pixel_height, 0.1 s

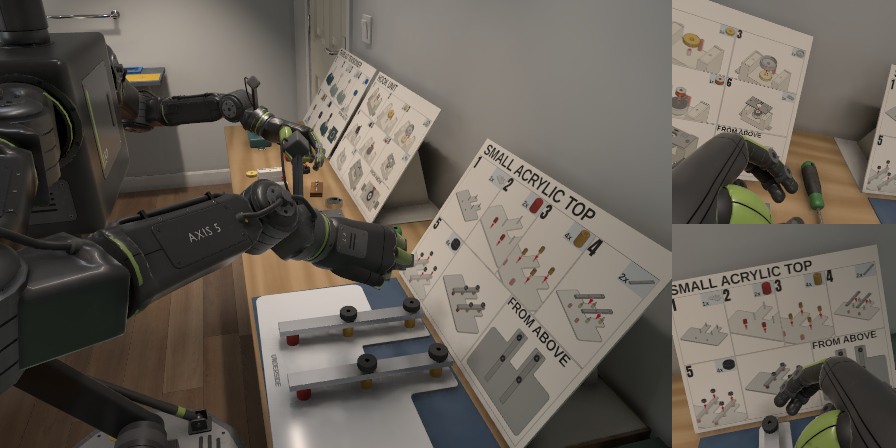R 50 372 601, 14 71 69, 98 -1 -19, 45, tips 15 17 125, 24 76 125, 6 77 125, -10 41 66, -22 39 59. L -61 396 1026, 34 58 -74, -91 0 -42, 20, tips 15 -29 124, 24 -64 125, 6 -64 125, -10 -40 67, -21 -39 60. Base. Camera 544, 0 47 88, 100 0 0

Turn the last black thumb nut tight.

R372257170501502500501t500500500r500500500l500500500 L308164147500500500501t500500500i500500500m499499501r500500499l500500500 B500500500
